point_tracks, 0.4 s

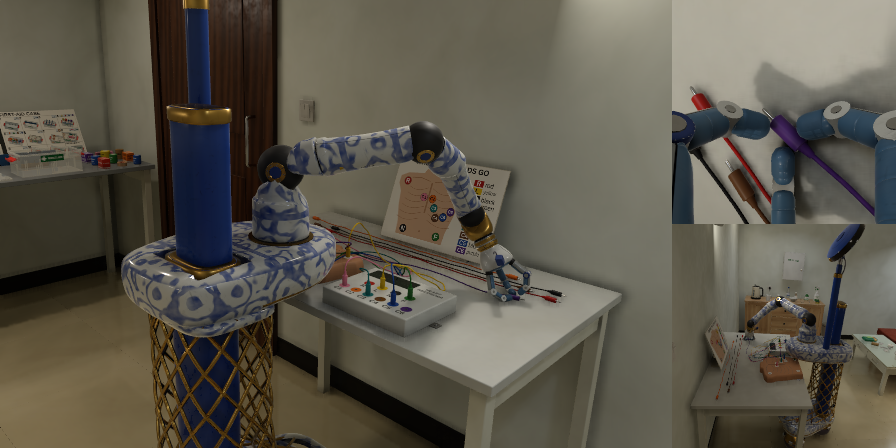R 479 195 1557, 46 88 -7, -70 41 58, 23, tips 0 -20 133, 17 9 132, -17 9 132. Base. Camera 614, 3 -96 -28
0: (492.8, 256.1, 1.566)
1: (521.5, 293.3, 1.545)
2: (507.5, 298.8, 1.570)
3: (0.000, -0.020, 0.133)
4: (0.017, 0.009, 0.132)
5: (-0.017, 0.009, 0.132)
base: (0.000, 0.000, 0.000)

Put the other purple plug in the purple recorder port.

0: (492.4, 257.7, 1.566)
1: (519.1, 295.7, 1.549)
2: (509.8, 299.4, 1.565)
3: (0.000, -0.013, 0.133)
4: (0.010, 0.005, 0.132)
5: (-0.009, 0.006, 0.132)
